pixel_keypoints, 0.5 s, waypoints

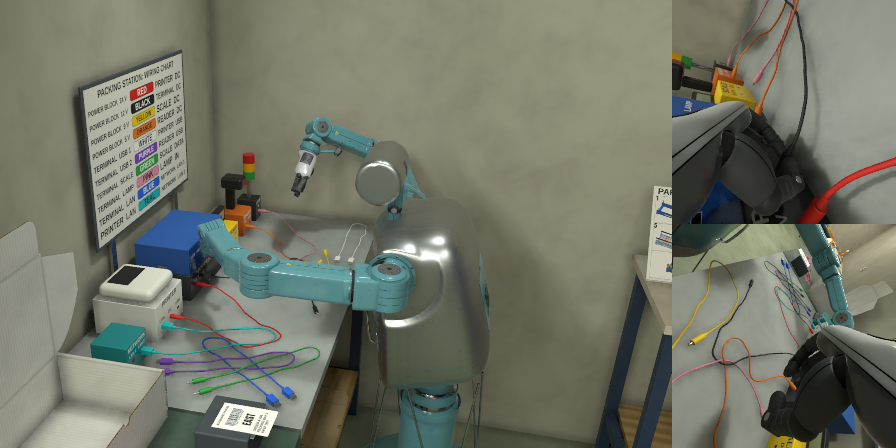R -120 -92 2166, -29 86 42, -20 38 -90, 12, tips 18 28 106, 17 66 108, 6 43 74. L -373 158 2001, -44 81 40, -27 31 -91, 0, tips 21 -36 106, 19 -57 108, 6 -45 63. Base. Camera 974, 4 -92 -40

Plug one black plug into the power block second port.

R461406496453455494451461494t500500500i500500500m500500500 L388529500370581498374575502t500503500i500498500m500500500 B500500500
